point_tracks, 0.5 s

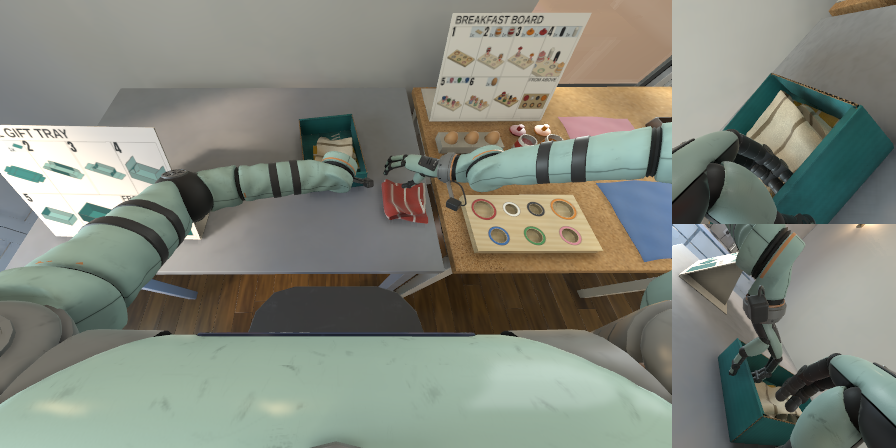R 159 -121 590, -35 21 91, -79 -59 -17, 47, tips 13 9 105, 18 69 106, 3 69 106. L 3 -138 675, -1 35 94, 9 93 -35, 28, tips 13 -19 104, 17 -60 105, 3 -60 105. Base. Head 0 60. Camera 1403, 0 -43 -90
0: (429.1, 154.9, 0.481)
1: (404.9, 185.0, 0.596)
2: (385.9, 168.9, 0.584)
3: (0.013, 0.009, 0.105)
4: (0.018, 0.069, 0.106)
5: (0.003, 0.069, 0.106)
10: (336.9, 151.2, 0.563)
11: (336.8, 184.1, 0.667)
12: (335.4, 170.3, 0.684)
13: (0.013, -0.019, 0.104)
14: (0.017, -0.060, 0.105)
15: (0.003, -0.060, 0.105)
base: (0.000, 0.000, 0.000)
head: (0.000, 1.052)

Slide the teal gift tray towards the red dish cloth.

0: (429.2, 154.9, 0.481)
1: (404.9, 185.0, 0.596)
2: (386.0, 168.9, 0.585)
10: (337.1, 152.3, 0.566)
11: (336.9, 183.4, 0.672)
12: (335.7, 172.4, 0.685)
13: (0.013, -0.024, 0.105)
14: (0.017, -0.055, 0.105)
15: (0.004, -0.055, 0.105)
